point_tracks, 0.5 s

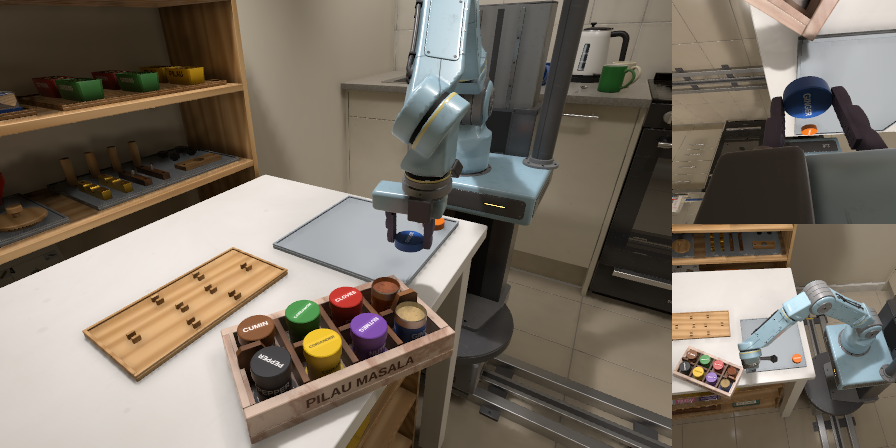R 138 25 596, 9 83 55, -90 -17 40, 46. Base. Camera 400, -3 -89 -46
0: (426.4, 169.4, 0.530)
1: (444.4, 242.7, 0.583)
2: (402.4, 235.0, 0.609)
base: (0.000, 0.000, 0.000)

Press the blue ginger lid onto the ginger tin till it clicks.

0: (434.7, 204.7, 0.428)
1: (451.1, 287.7, 0.485)
2: (406.7, 279.6, 0.504)
